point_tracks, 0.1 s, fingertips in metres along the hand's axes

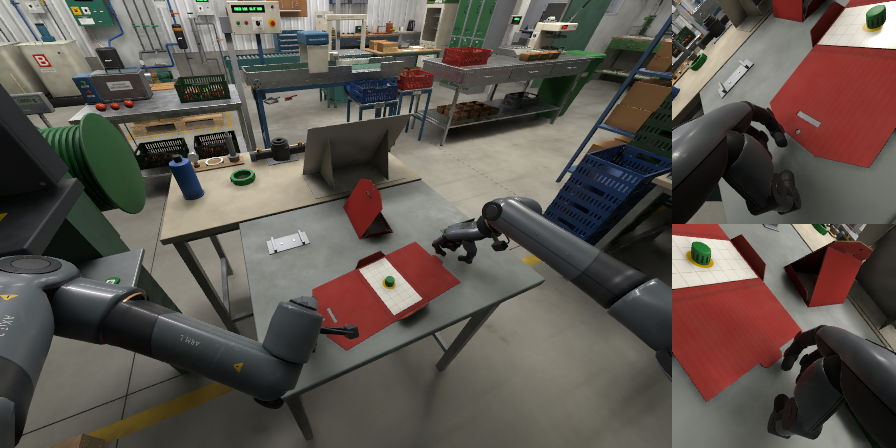R 347 99 733, 8 79 61, -75 -35 56, 17, tips 17 23 108, 26 70 109, 6 44 75, -13 40 67. L -57 249 565, 2 81 59, 15 58 -80, 17, tips 17 -23 107, 26 -69 109, 6 -43 74, -13 -40 66. Base. Camera 1394, 0 -75 -67
0: (460.2, 224.5, 0.661)
1: (457.3, 258.8, 0.723)
2: (444.6, 253.5, 0.744)
3 thumb: (0.017, 0.023, 0.108)
4 index: (0.026, 0.070, 0.109)
5 middle: (0.006, 0.044, 0.075)
6 ring: (-0.013, 0.040, 0.067)
10: (305.5, 298.3, 0.494)
11: (310.9, 338.6, 0.550)
12: (309.7, 323.6, 0.580)
13 thumb: (0.017, -0.023, 0.107)
14 index: (0.026, -0.069, 0.109)
15 middle: (0.006, -0.043, 0.074)
16 ring: (-0.013, -0.040, 0.066)
base: (0.000, 0.000, 0.000)

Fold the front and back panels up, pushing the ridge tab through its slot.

0: (459.3, 227.0, 0.666)
1: (456.5, 260.9, 0.728)
2: (443.9, 255.5, 0.749)
4 index: (0.026, 0.070, 0.108)
10: (306.0, 301.2, 0.500)
11: (311.3, 340.8, 0.556)
12: (310.1, 325.8, 0.586)
13 thumb: (0.018, -0.023, 0.108)
14 index: (0.027, -0.070, 0.109)
15 middle: (0.006, -0.043, 0.075)
